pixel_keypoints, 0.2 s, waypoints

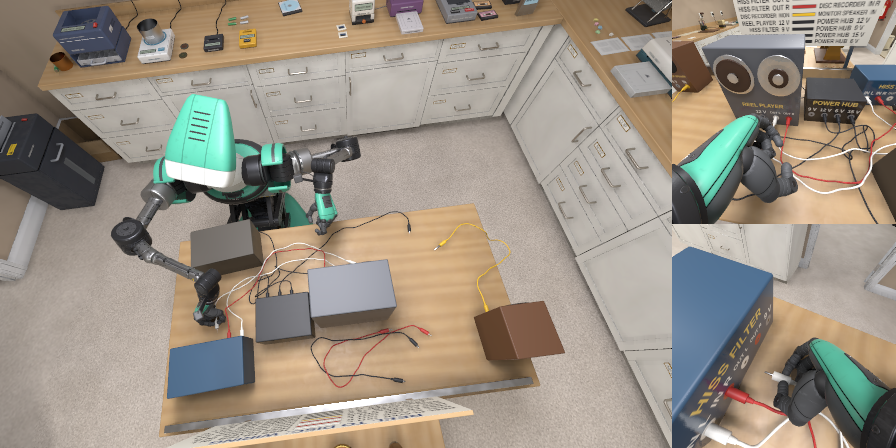R -412 351 1055, 39 68 62, -92 31 24, 1, tips 18 35 106, 19 56 108, 7 46 62, -10 43 56, -22 42 51. L -81 13 1061, -43 62 66, -53 -76 38, 15, tips 17 -26 106, 17 -68 108, 6 -43 74, -10 -40 66, -21 -39 60. Base. Camera 1110, -5 -42 -90

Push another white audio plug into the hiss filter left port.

R360621500384646501381647499t501511495i502489493m500500500r500499499l500500500 L481488483464512485469529480t499500500i500500500m500500500r500500500l500500500 B500500500
